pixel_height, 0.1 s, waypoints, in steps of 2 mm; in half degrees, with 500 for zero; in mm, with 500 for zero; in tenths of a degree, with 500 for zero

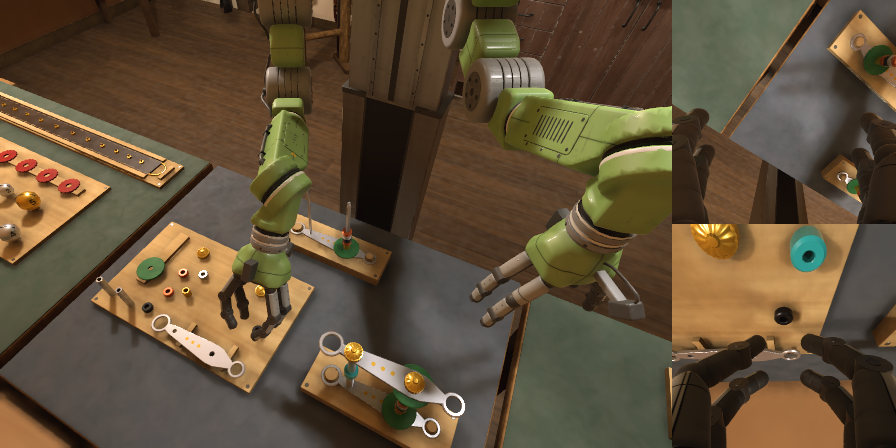R -142 614 282, -25 82 -51, 90 0 -44, 30, tips 18 -23 147, 18 23 146, -18 23 146, -18 -23 146. L 279 459 247, 0 100 0, -99 0 -16, 126, tips 18 74 147, 18 -74 147, -18 -74 147, -18 74 147. Base. Camera 1540, 1 77 64, 100 -1 0

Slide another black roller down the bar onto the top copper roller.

R250324459500500500501t500499500i500500500m500500500r500500500 L533298541 B499500500
